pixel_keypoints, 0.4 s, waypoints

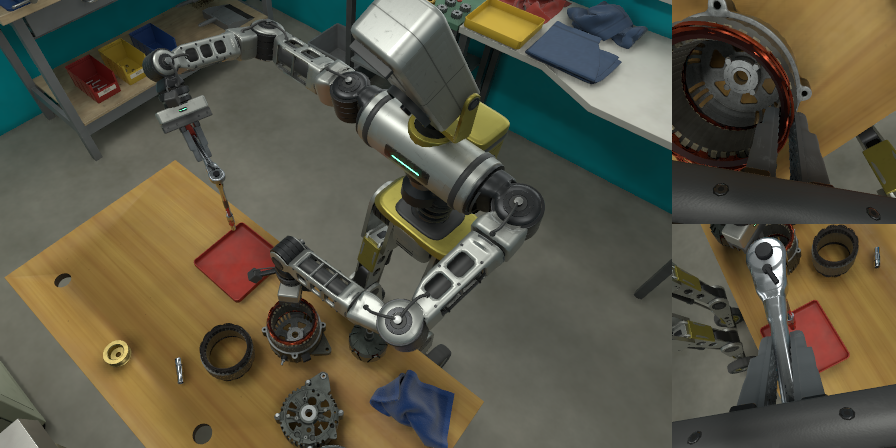R -308 -161 1091, 35 88 31, -84 44 -30, 13. L -98 187 1169, 2 59 80, 13 -80 59, 11. Base. Camera 1176, 0 -58 -82

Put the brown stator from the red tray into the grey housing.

R343320499371392497363396500 L457576510461609506460619511 B500500500
